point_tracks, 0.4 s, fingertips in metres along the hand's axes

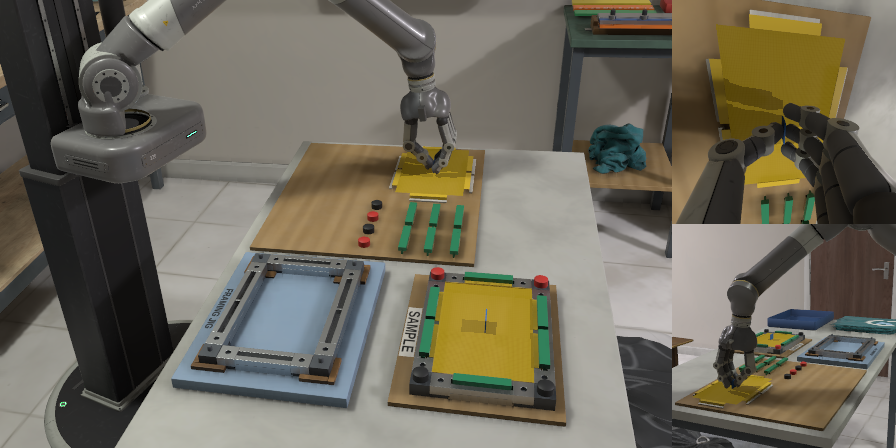R 228 -152 1697, 20 86 46, 96 -7 -28, 0, tips 0 -12 176, 30 7 178, 0 10 179, -30 7 178. Camera 782, -5 -86 -50
0: (425.1, 109.9, 1.641)
1: (428.3, 158.4, 1.700)
2: (436.8, 157.6, 1.694)
3 thumb: (0.000, -0.012, 0.176)
4 index: (0.030, 0.007, 0.178)
5 middle: (0.000, 0.010, 0.179)
6 ring: (-0.030, 0.007, 0.178)

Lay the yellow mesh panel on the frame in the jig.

0: (425.1, 107.4, 1.639)
1: (428.3, 156.0, 1.697)
2: (436.9, 155.2, 1.691)
3 thumb: (0.000, 0.004, 0.167)
4 index: (0.030, -0.001, 0.174)
5 middle: (0.000, -0.002, 0.173)
6 ring: (-0.030, -0.001, 0.174)
